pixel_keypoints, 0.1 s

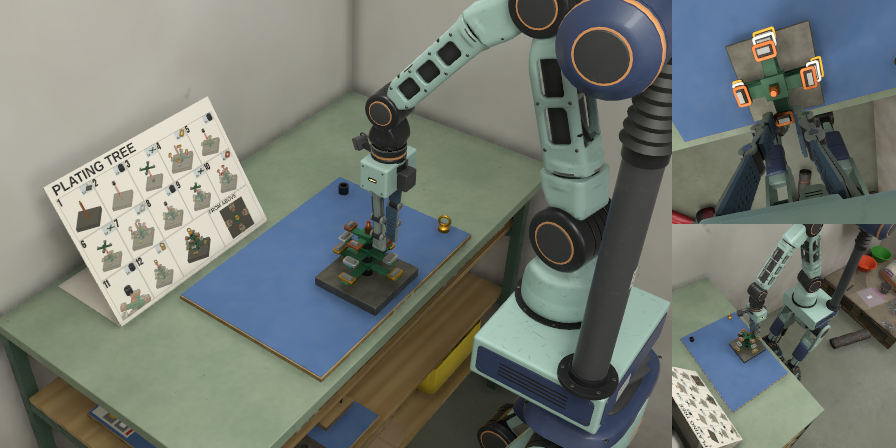R 94 21 1612, 1 79 61, 62 -48 62, 25. Base. Camera 1156, 0 -79 -61

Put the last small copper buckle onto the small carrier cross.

R550437500539526498557504502 B500500500
